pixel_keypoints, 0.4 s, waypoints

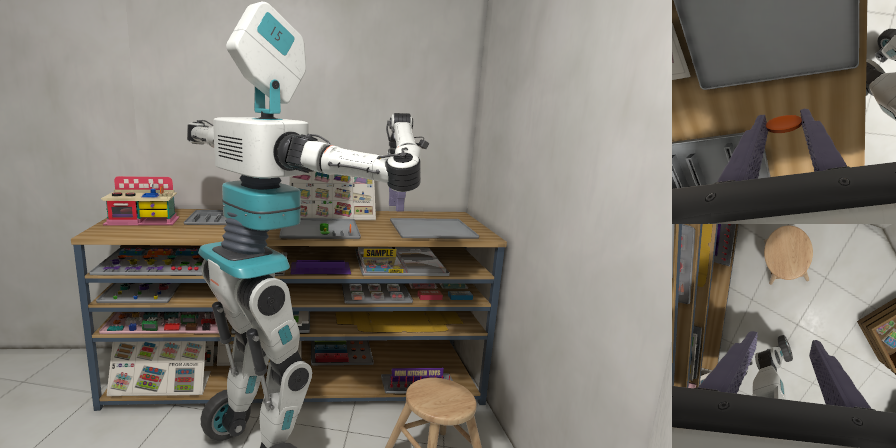R 195 -62 1524, -3 97 26, 17 26 -95, 70. L -282 -105 2055, -2 97 26, 6 26 -96, 44. Base. Camera 565, 2 -97 -26

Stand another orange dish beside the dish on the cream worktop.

R561415500555465500563475500 L403411510402453513404450507 B500500500
